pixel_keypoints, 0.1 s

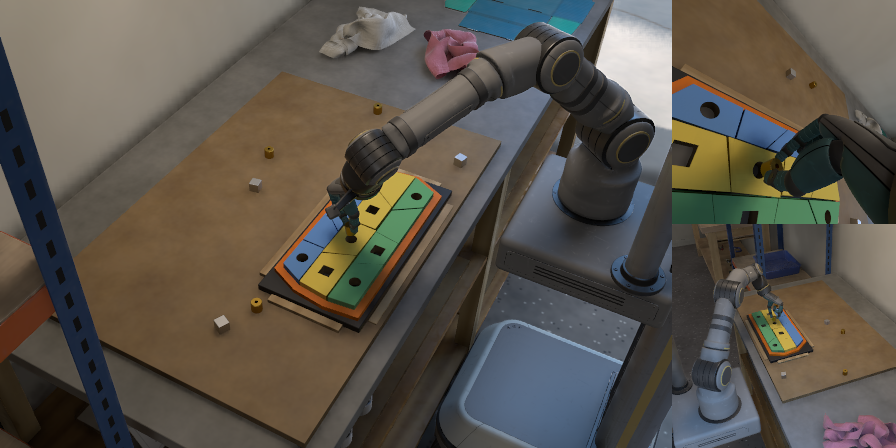R 23 -2 1274, 18 74 64, -50 -49 71, 6, tips 13 27 105, 13 53 105, 6 38 53. Base. Camera 1798, 1 -72 -69

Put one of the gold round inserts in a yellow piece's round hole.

R499415503516504505510496501t501511497i501489497m500500501 B500500500
